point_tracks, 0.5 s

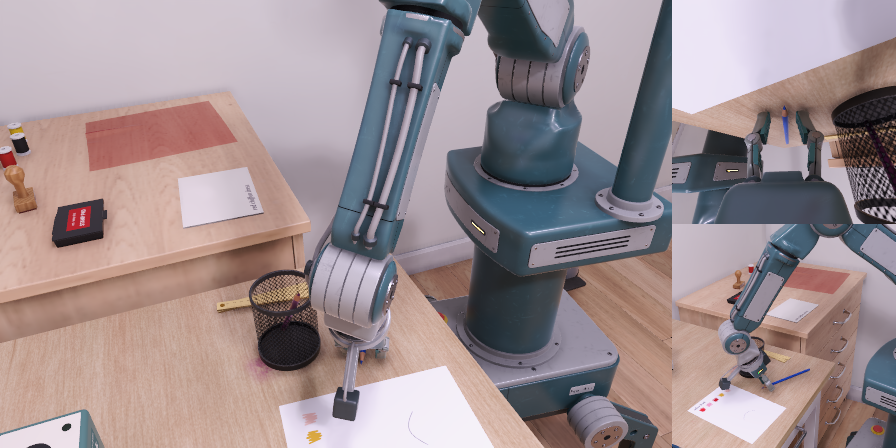R 35 158 667, 9 51 85, -99 -5 14, 31. Camera 506, -4 -84 -53
0: (357.0, 313.0, 0.565)
1: (382.6, 349.8, 0.664)
2: (342.4, 346.4, 0.671)

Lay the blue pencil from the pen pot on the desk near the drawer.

0: (353.7, 264.8, 0.507)
1: (382.5, 313.2, 0.605)
2: (338.0, 309.9, 0.613)
